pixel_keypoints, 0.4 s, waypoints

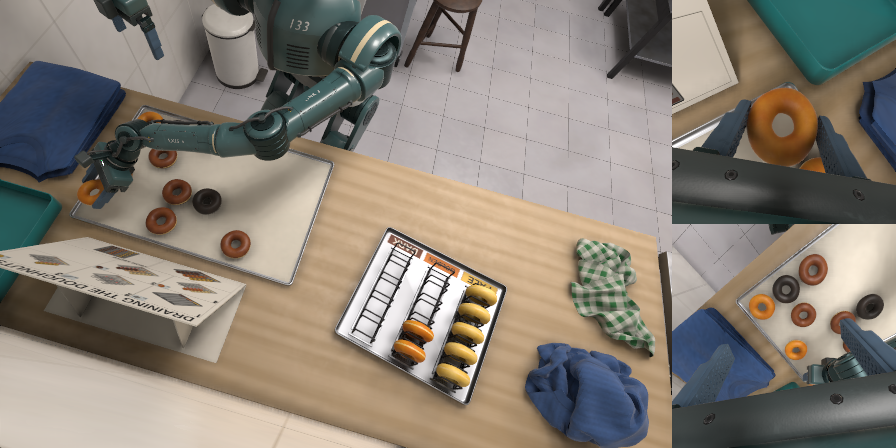R -427 -401 834, -9 41 91, 78 59 -19, 110. L -592 -79 942, -71 56 42, -50 -83 27, 66. Base. Camera 1738, 9 -41 -91

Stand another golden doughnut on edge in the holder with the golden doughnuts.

R279145500 L318411459281444444306480477 B500500500
